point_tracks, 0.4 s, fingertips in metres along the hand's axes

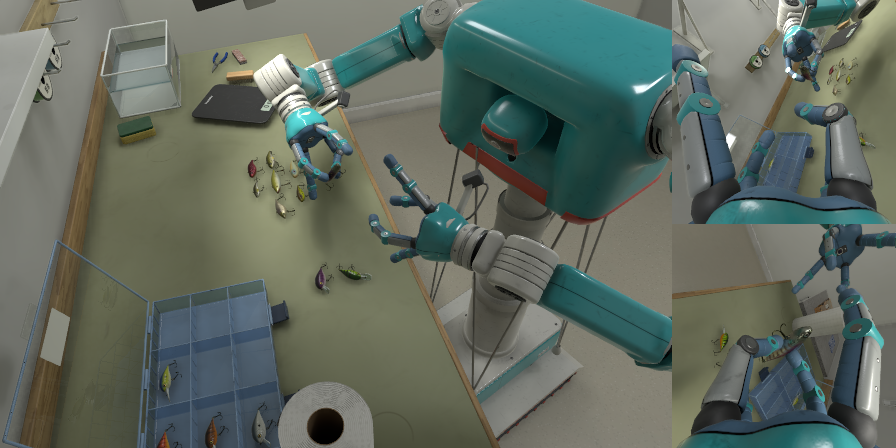R -11 -89 878, 46 86 -24, -80 28 -54, 9, tips 0 -10 123, 75 0 122, 0 12 122, -82 0 119. L 76 -20 746, -75 -36 55, 65 -55 52, 36, tips 0 25 123, 95 0 110, 0 -25 123, -95 0 110. Camera 801, -7 -70 -71
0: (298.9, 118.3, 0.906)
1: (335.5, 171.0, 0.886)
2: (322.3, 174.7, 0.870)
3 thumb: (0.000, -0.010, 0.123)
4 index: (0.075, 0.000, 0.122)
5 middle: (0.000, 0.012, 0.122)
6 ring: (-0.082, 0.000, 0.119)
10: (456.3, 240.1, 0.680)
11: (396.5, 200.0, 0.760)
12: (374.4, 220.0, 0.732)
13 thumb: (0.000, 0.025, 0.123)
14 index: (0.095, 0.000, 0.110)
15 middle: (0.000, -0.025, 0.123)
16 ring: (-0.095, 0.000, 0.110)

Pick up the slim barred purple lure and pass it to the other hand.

0: (300.4, 133.6, 0.891)
1: (341.6, 175.7, 0.839)
2: (331.9, 178.9, 0.830)
3 thumb: (0.000, 0.001, 0.116)
5 middle: (0.000, -0.002, 0.115)
6 ring: (-0.085, 0.000, 0.117)
10: (431.8, 230.5, 0.704)
11: (379.9, 187.3, 0.783)
12: (356.0, 204.4, 0.754)
13 thumb: (0.000, 0.025, 0.124)
14 index: (0.097, 0.000, 0.108)
15 middle: (0.000, -0.025, 0.124)
16 ring: (-0.097, 0.000, 0.108)
